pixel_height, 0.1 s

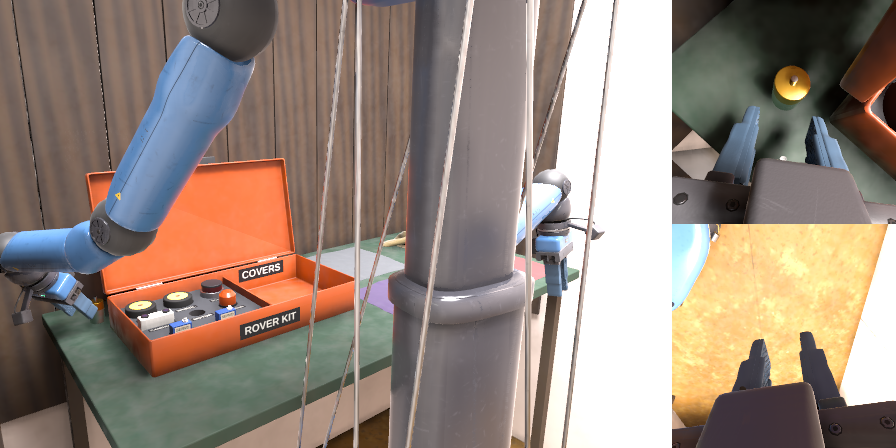R 489 389 1010, 15 99 -6, 65 -5 76, 30. L -561 445 1003, 20 78 60, 95 -1 -30, 44. Base. Camera 492, 0 24 97, 100 -1 0

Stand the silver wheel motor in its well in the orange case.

R557286103 L081308045501501500499 B500500500
